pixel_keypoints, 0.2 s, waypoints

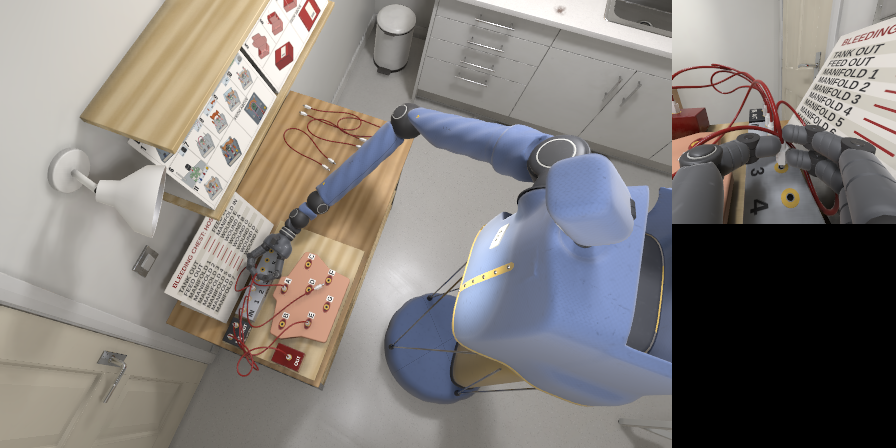R -290 188 1565, -59 80 -15, -80 -54 27, 2, tips 0 -15 159, 15 6 162, -15 13 161. Base. Camera 2438, 0 -38 -93

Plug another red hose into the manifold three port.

R439537502420579503418576501t500507497i500493495m500493497 B500500500
